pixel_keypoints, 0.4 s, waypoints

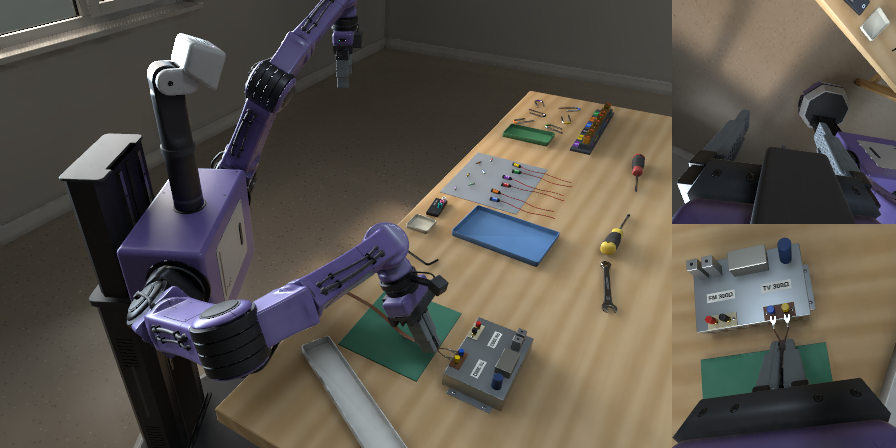R 174 222 1017, 43 86 26, -53 48 -70, 8. L 22 -392 1450, 2 83 56, -10 56 -82, 94. Base. Camera 796, -2 -83 -56

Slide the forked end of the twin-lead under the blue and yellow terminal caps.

R569599494597673493593683499 L507209500 B500500500
